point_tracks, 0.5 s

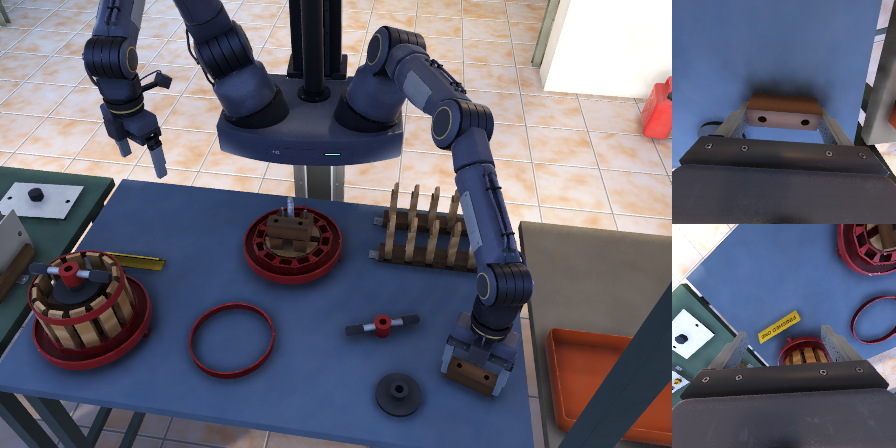R -388 -127 1098, -1 71 71, 80 43 -42, 100. L 250 281 1009, -10 82 57, 88 33 -33, 87. Base. Camera 931, 0 -71 -70
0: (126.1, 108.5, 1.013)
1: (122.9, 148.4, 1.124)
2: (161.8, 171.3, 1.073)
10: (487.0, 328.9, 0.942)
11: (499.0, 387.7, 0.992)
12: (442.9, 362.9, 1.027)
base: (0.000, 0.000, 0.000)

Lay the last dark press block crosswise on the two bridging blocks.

0: (126.2, 108.4, 1.013)
1: (123.0, 148.3, 1.123)
2: (161.9, 171.2, 1.072)
10: (472.4, 302.6, 0.935)
11: (482.9, 361.5, 0.988)
12: (431.7, 340.5, 1.019)
